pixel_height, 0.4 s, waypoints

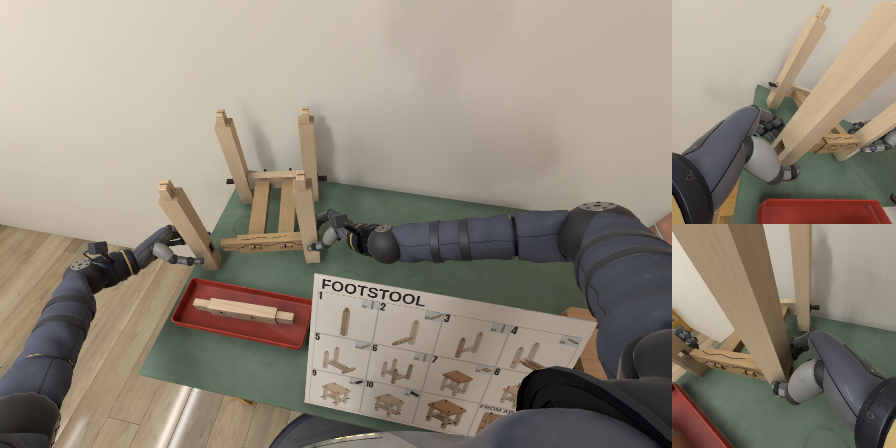R -58 628 419, -71 70 -3, -4 0 100, 30, tips 15 24 124, 23 68 125, 6 68 125, -10 43 56, -21 42 51. L -319 635 400, 91 41 4, 4 2 -100, 54, tips 15 -12 124, 21 -81 126, 4 -81 126, -12 -81 122, -27 -80 110. Base. Head -14 54. Camera 717, 0 81 59, 100 0 0

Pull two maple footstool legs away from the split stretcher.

R311237091500500500485t505534487i498481494m500483493r500500500l501499501 L196246085500500500501t500499500i500499500m500499500r500499500l499496500 B500500500
